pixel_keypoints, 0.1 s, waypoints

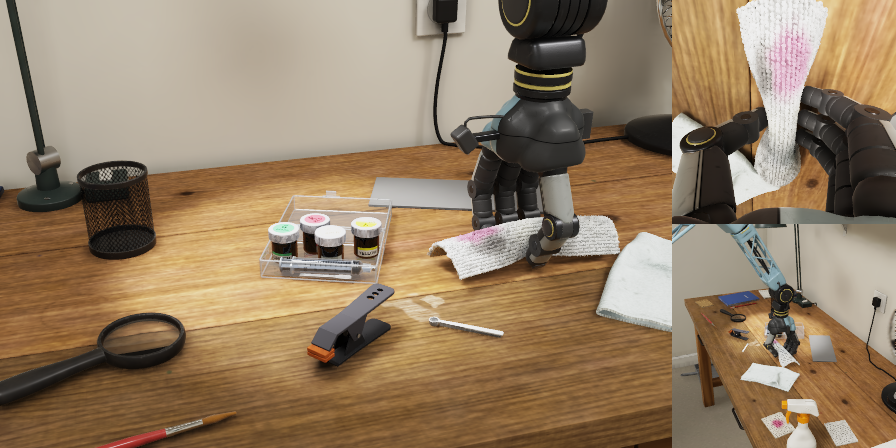R 220 20 892, 1 90 43, -31 -41 86, 29, tips 0 -27 172, 30 26 176, 0 25 176, -30 26 176. Camera 419, -2 -91 -42

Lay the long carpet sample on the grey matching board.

R698315486697478489677455485t500499502i500495501m500495501r500495501
